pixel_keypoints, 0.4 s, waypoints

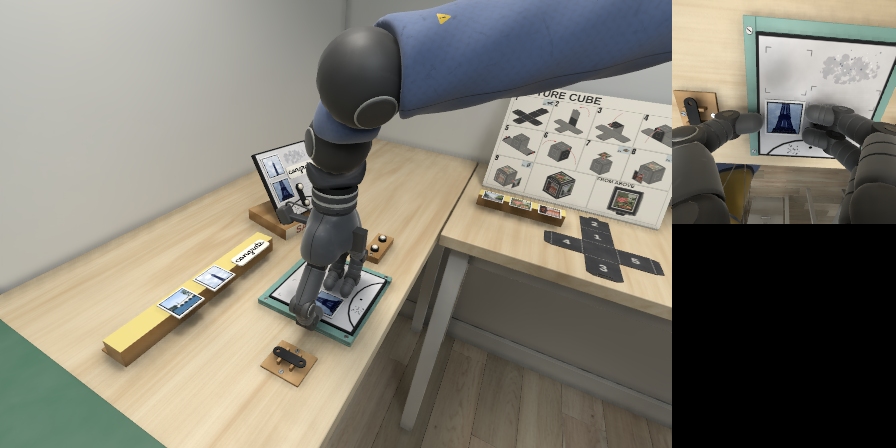R -14 125 557, -6 85 53, 47 -44 77, 46, tips 0 -35 159, 15 33 160, -15 33 160. Base. Camera 415, 7 -85 -52

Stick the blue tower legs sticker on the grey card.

R495519497479636493501594499t500498500i500501500m500503501 B500500500
